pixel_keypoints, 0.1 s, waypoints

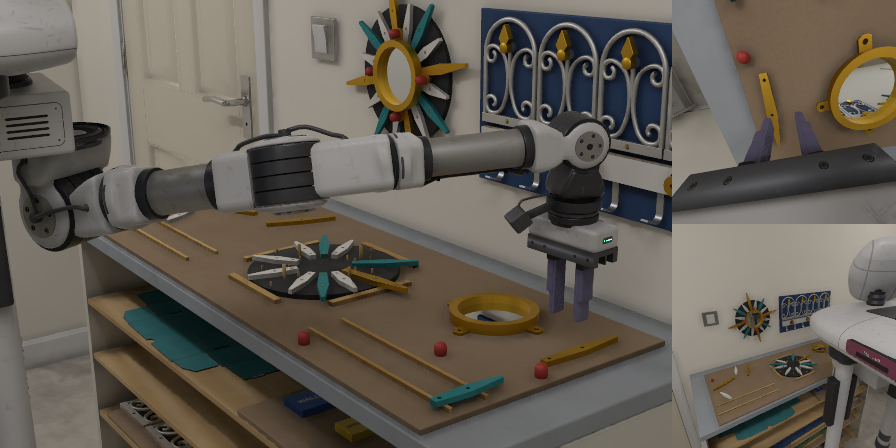R 305 109 1347, 2 95 30, -60 -23 77, 31. Base. Camera 569, -3 -96 -29

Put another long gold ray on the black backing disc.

R744504495755642494726625496 B500500500
